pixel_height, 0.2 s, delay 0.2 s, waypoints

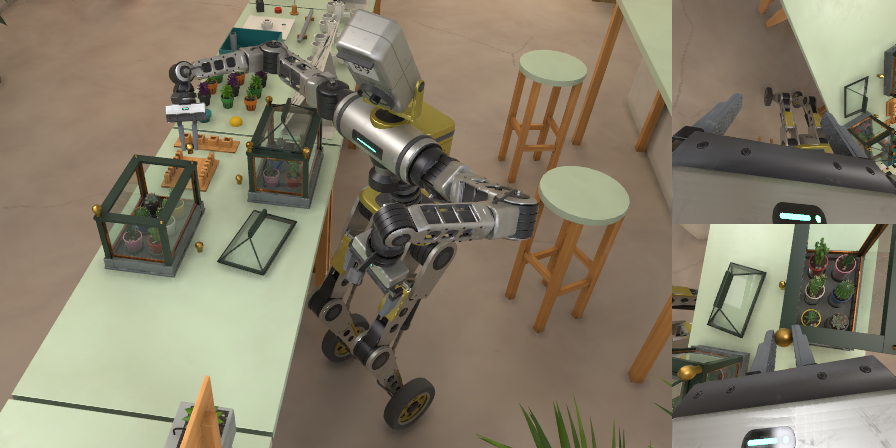R -383 1078 1558, 11 82 -55, -98 0 -20, 23. L 94 933 883, -16 97 20, -59 -26 77, 110. Base. Camera 1315, 2 66 75, 100 -4 0

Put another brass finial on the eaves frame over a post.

R190151226499479500477 L366286382500500500500 B500500500
